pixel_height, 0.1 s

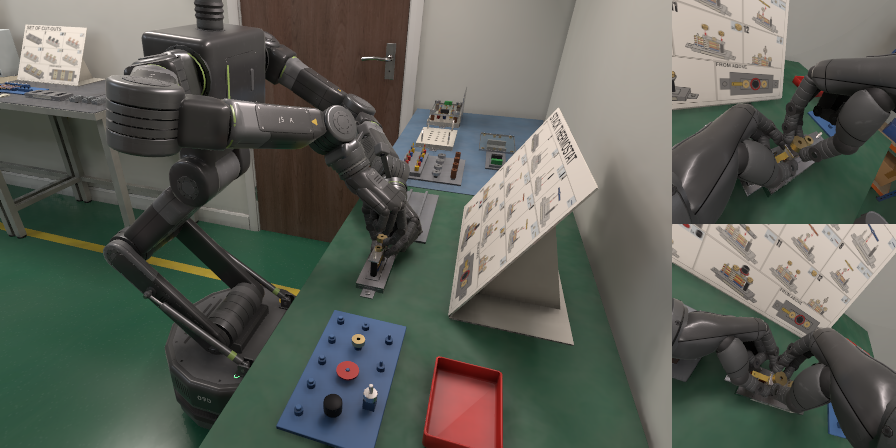R 94 424 696, 0 100 1, 89 0 -45, 11, tips 15 32 124, 24 58 126, 6 59 125, -10 43 57, -22 41 52. L 98 456 698, -55 47 -69, -78 0 62, 6, tips 15 -31 125, 16 -61 125, 7 -44 65, -10 -42 57, -21 -41 52. Base. Camera 491, 1 50 87, 100 -1 0

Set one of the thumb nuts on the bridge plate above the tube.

R381234067500541501489t502505499i499496499m500499500r500500500l500500500 L382248034500500500494t499492498i501504499m500500500r500500500l500500500 B500500500
